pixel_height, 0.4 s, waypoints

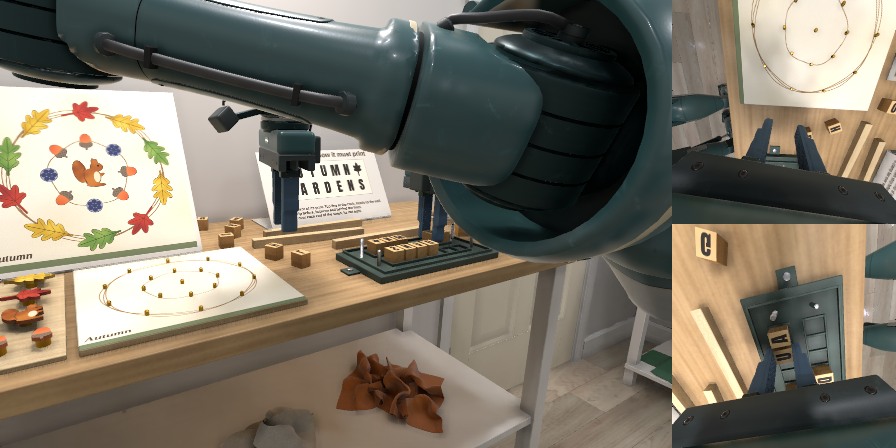R 170 200 739, -1 100 0, 53 0 -85, 23. L -68 142 583, -1 100 0, -37 -1 93, 32. Base. Camera 234, 0 25 97, 100 -2 0

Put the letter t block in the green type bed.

R430231034500500500513 L284218092 B500500500
